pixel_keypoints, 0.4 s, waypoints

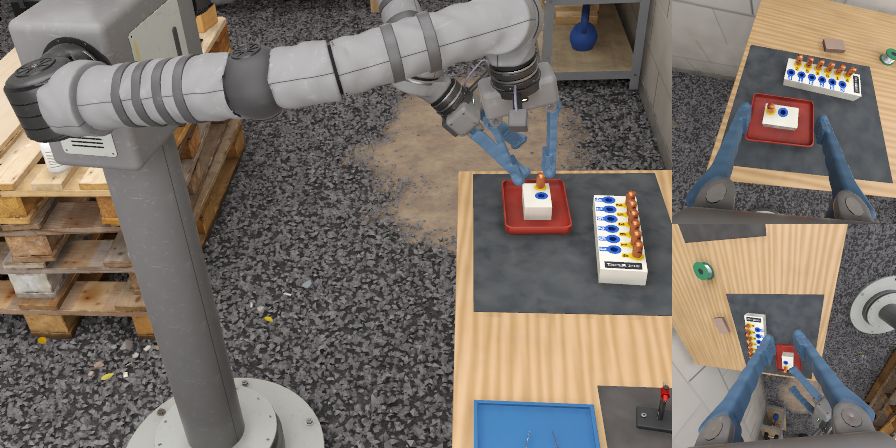R 289 -81 1188, 29 72 63, -96 24 17, 28. L 336 -126 1488, 77 57 29, -14 60 -79, 100. Camera 925, -9 -80 -59

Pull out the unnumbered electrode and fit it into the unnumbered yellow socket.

R682318500710411500678423500 L627325493675411494672359494
